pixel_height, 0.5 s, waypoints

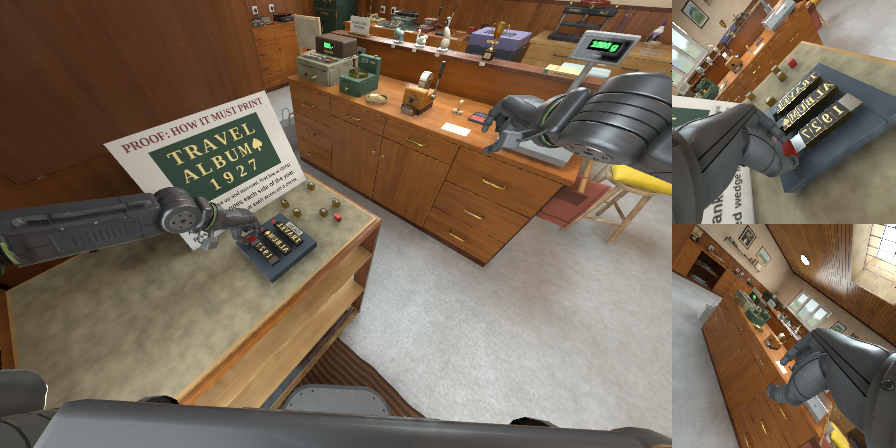R 289 220 401, 2 88 47, 4 -47 88, 19, tips 12 18 104, 13 61 105, 6 37 63, -9 34 55, -18 33 50. L -227 485 360, 1 100 1, -69 1 -73, 9, tips 13 -25 104, 13 -54 105, 5 -38 53, -8 -35 48, -18 -35 43. Base. Camera 536, 0 76 65, 100 0 0

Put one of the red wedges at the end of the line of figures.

R487137316500500500501t500500500i500500500m500500500r500500500l501500500 L251237051500500500505t500504500i500497500m500500500r500500500l500500500 B500500500
